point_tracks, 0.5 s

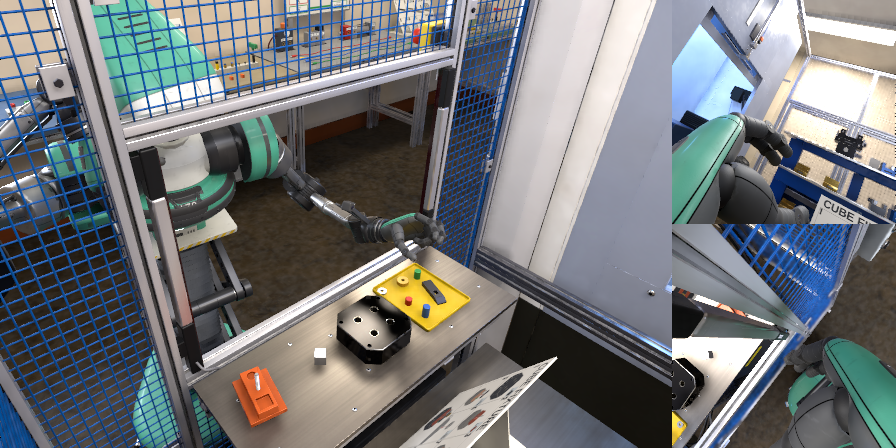R -353 -64 872, 75 32 58, -31 94 -13, 96, tips 15 -12 123, 21 106 124, 4 106 125, -13 107 122, -28 104 102. L 191 49 1006, 29 57 -77, -78 61 15, 50, tips 14 -14 125, 24 -79 125, 6 -79 125, -10 -40 66, -21 -39 60. Base. Camera 821, 2 -83 -56
0: (78.6, 163.9, 0.802)
1: (157.9, 160.5, 0.880)
2: (135.8, 218.2, 0.865)
3: (0.015, -0.012, 0.123)
4: (0.021, 0.106, 0.124)
5: (0.004, 0.106, 0.125)
6: (-0.013, 0.107, 0.122)
7: (-0.028, 0.104, 0.102)
10: (401.3, 214.9, 1.099)
11: (410.3, 255.2, 1.012)
12: (436.4, 235.9, 1.001)
13: (0.014, -0.014, 0.125)
14: (0.024, -0.079, 0.125)
15: (0.006, -0.079, 0.125)
16: (-0.010, -0.040, 0.066)
17: (-0.021, -0.039, 0.060)
base: (0.000, 0.000, 0.000)

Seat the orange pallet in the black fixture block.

0: (78.7, 164.2, 0.802)
1: (157.9, 160.6, 0.880)
2: (135.9, 218.4, 0.865)
10: (384.7, 229.2, 0.979)
11: (370.1, 278.3, 0.906)
12: (396.0, 260.4, 0.868)
13: (0.015, -0.014, 0.125)
